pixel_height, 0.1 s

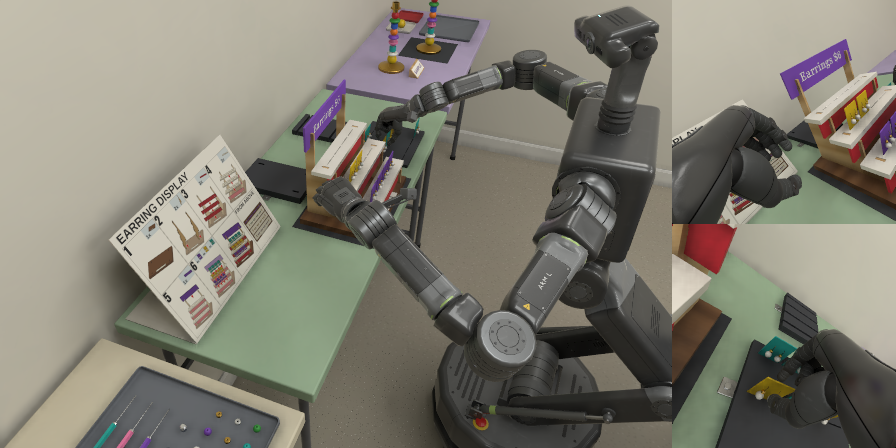R 159 912 1458, -16 99 6, -86 -17 49, 8, tips 15 30 124, 15 63 126, 6 44 74, -10 41 66, -21 39 59. L 16 752 931, -5 82 57, 54 50 -68, 30, tips 15 -25 125, 21 -70 126, 4 -69 125, -13 -70 121, -28 -72 109. Base. Camera 977, 0 66 75, 100 0 0

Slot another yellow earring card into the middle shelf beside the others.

R384139064500500501501i500500500m500500500r500500500l500500499 L341203224500500500501t500500500i500500499m500500500r500500500l500500500 B500500500
